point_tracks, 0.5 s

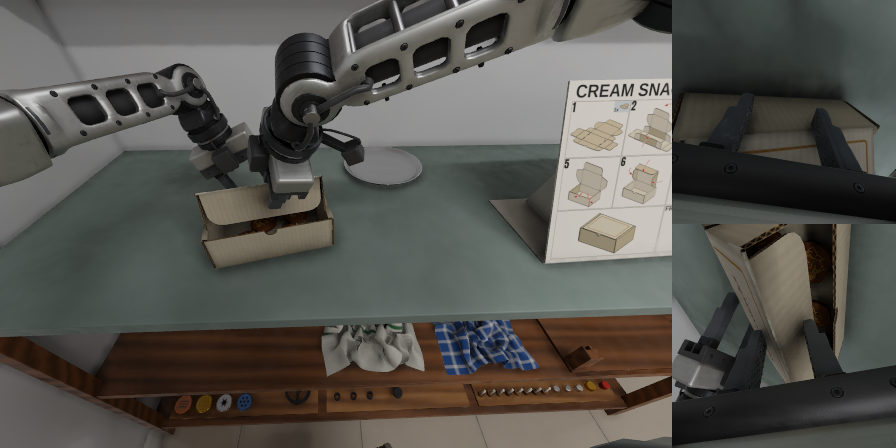R -103 -56 421, -37 37 85, 23 93 -30, 38. L -169 -73 540, 34 63 70, 90 -43 -6, 59. Base. Camera 366, 0 -75 -67
0: (287.7, 141.9, 0.318)
1: (269.2, 173.2, 0.429)
2: (274.8, 204.9, 0.412)
10: (216.4, 139.0, 0.456)
11: (271.2, 179.8, 0.537)
12: (237.8, 196.3, 0.542)
base: (0.000, 0.000, 0.000)

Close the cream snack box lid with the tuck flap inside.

0: (293.3, 170.7, 0.325)
1: (272.6, 189.9, 0.436)
2: (278.5, 222.2, 0.422)
10: (216.6, 139.1, 0.457)
11: (271.3, 179.9, 0.538)
12: (238.0, 196.4, 0.542)
